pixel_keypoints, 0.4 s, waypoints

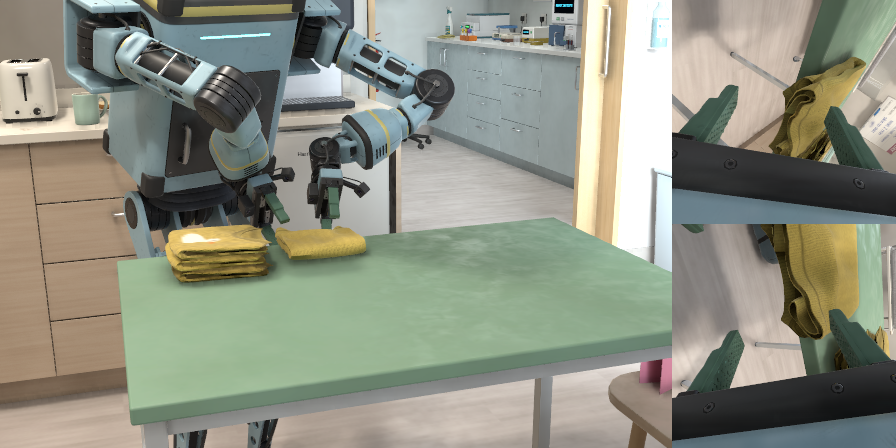R -114 19 1719, 48 69 -54, 14 -67 -73, 85. L -10 8 1749, 7 76 -65, 14 -65 -74, 86. Base. Camera 469, -2 -97 -26

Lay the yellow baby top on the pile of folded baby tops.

R420457492443542493447489490 L494445493501481491494533494 B500500500
